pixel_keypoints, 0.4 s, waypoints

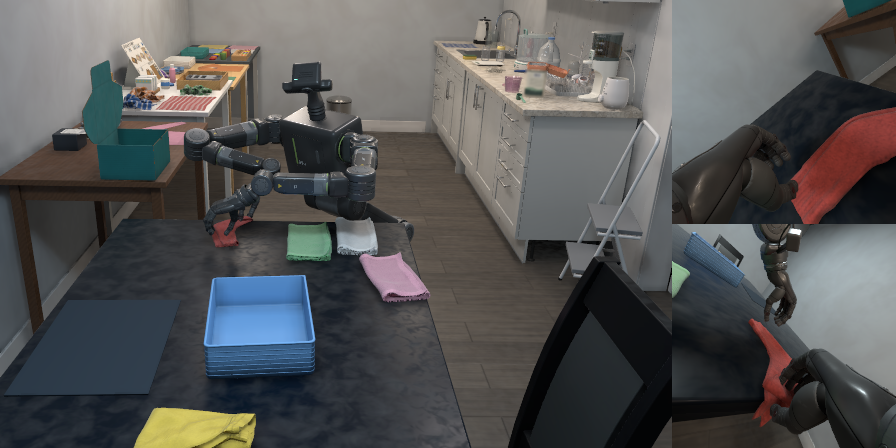R -326 -21 2365, -26 97 -2, -47 -14 -87, 28, tips 15 25 124, 21 68 126, 4 68 126, -13 69 122, -28 71 109. L -373 21 2142, -23 90 36, 97 21 10, 29, tips 15 -25 124, 21 -69 125, 4 -69 125, -12 -69 122, -28 -71 109. Base. Camera 1632, 2 -93 -37

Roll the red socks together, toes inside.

R414440496414490503403489498t500495500i500506500m500507500r500505500l500505500 L390457500392510500374506500t500500500i500500500m500500500r500500500l500500500 B500500500
